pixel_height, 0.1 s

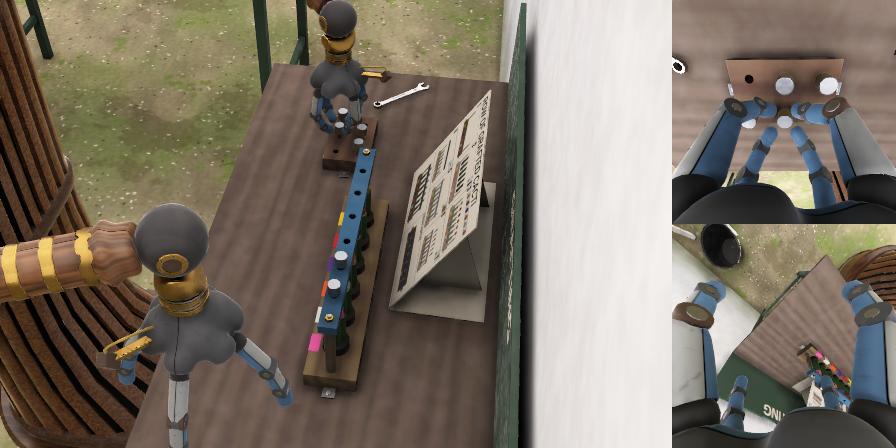R -194 948 645, 0 100 0, 17 0 99, 195, tips 0 -110 179, 109 0 179, 0 109 179, -109 0 179. L -14 1247 1594, -1 100 0, 57 1 -82, 37, tips 0 28 179, 28 0 179, 0 -28 179, -28 0 179. Base. Camera 1328, -1 71 71, 100 2 0

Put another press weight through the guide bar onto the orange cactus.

R203384380500500500500 L339125068500500500501t500499500i500500500m500499500r501500500 B500500500
